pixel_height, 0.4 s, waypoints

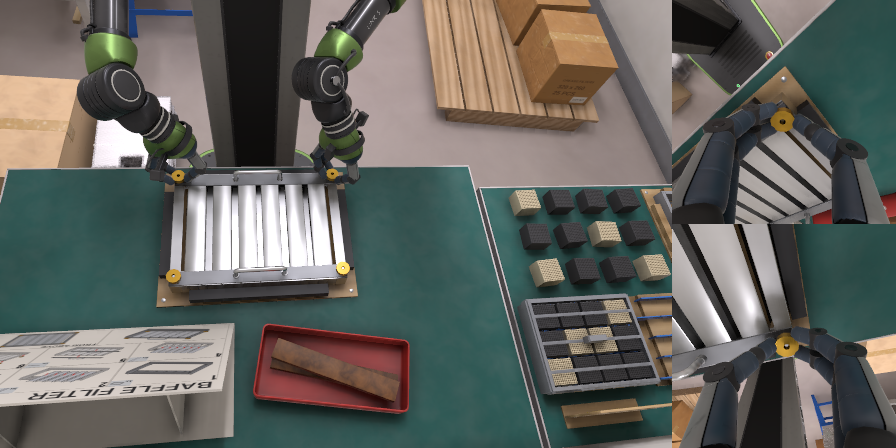R -198 822 505, -1 100 0, -100 -1 5, 15, tips 0 -15 145, 12 16 146, -12 17 146. L 108 822 535, -1 100 2, 78 2 -63, 14, tips 0 17 144, 12 -16 147, -12 -13 146. Base. Camera 877, 12 88 45, 99 -14 0

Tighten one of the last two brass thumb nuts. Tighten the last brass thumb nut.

R178175056499580499486t500501499i500499500m500499499 L332173056499580500486t500499500i500501499m500501499 B500500500
